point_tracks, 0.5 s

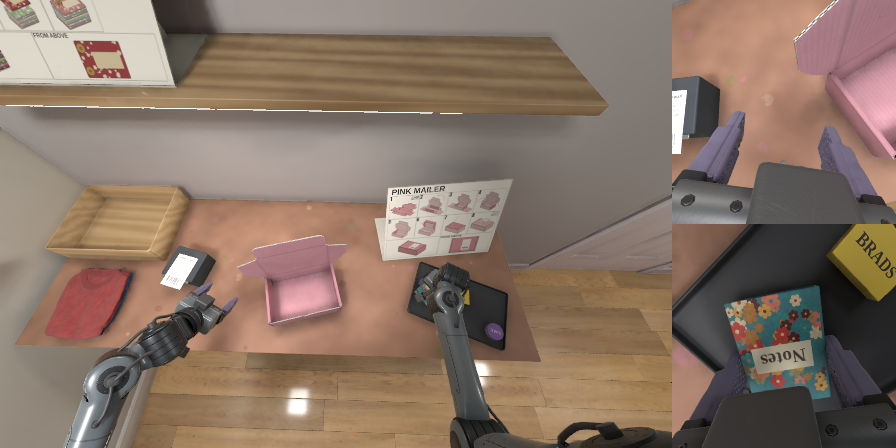R 343 241 851, 8 43 90, 62 69 -39, 77. L -335 207 690, 8 -17 98, 86 51 1, 76. Base. Camera 878, 0 -49 -87
0: (441.6, 283.3, 0.743)
1: (420.7, 279.7, 0.870)
2: (441.7, 301.3, 0.832)
10: (191.4, 317.4, 0.572)
11: (233.7, 302.7, 0.690)
12: (205.1, 286.0, 0.689)
base: (0.000, 0.000, 0.000)

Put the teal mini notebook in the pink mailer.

0: (443.1, 282.5, 0.732)
1: (422.1, 279.3, 0.858)
2: (442.6, 300.4, 0.822)
10: (191.5, 317.5, 0.572)
11: (233.8, 302.8, 0.691)
12: (205.2, 286.1, 0.689)
